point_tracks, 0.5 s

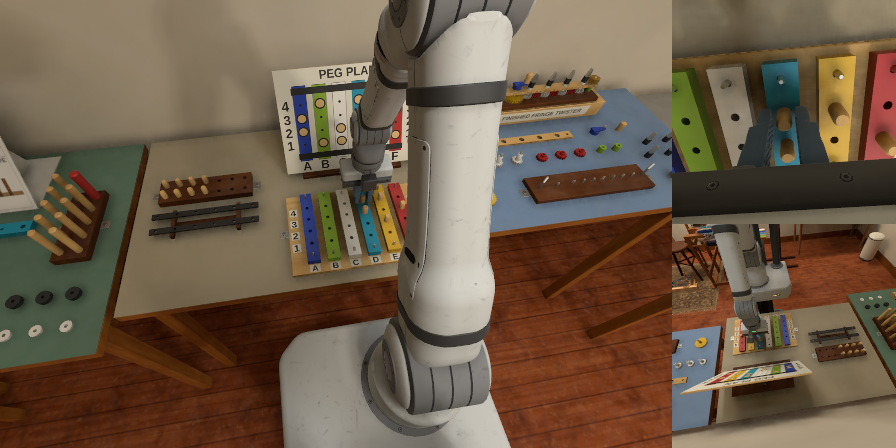R 66 -67 814, 0 54 84, 99 -13 9, 20. Base. Camera 675, 0 -55 -83
0: (365.5, 162.4, 0.713)
1: (353.8, 197.0, 0.812)
2: (369.4, 195.0, 0.815)
base: (0.000, 0.000, 0.000)

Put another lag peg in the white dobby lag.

0: (355.5, 153.8, 0.694)
1: (343.9, 190.4, 0.793)
2: (361.5, 188.2, 0.797)
